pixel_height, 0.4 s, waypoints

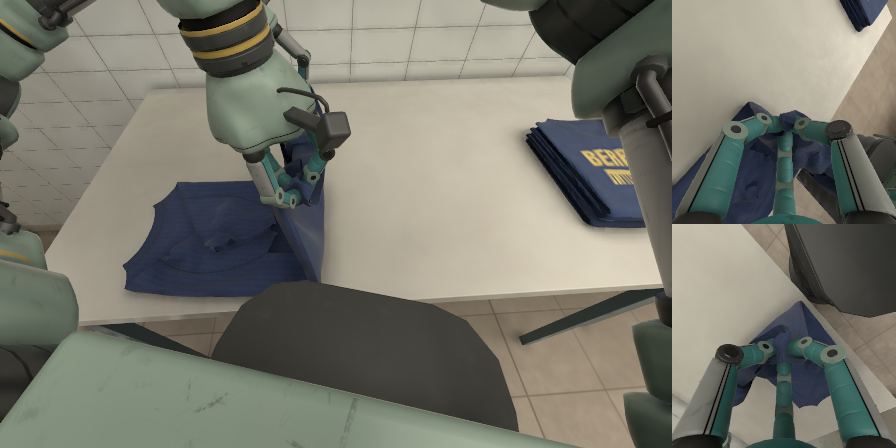R -49 240 223, 17 99 1, -94 16 -31, 5, tips 0 -12 145, 8 4 143, -9 6 143. L -63 242 442, 57 82 3, 81 -55 -21, 3, tips 0 11 144, 8 -3 143, -9 -4 143. Base. Head 11 54. Camera 490, 0 82 58, 100 0 0

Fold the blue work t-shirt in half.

R300187250500499499502t500518489i479489484m521487485 L301092249500499500503t500484490i479511485m521511486 B497507498
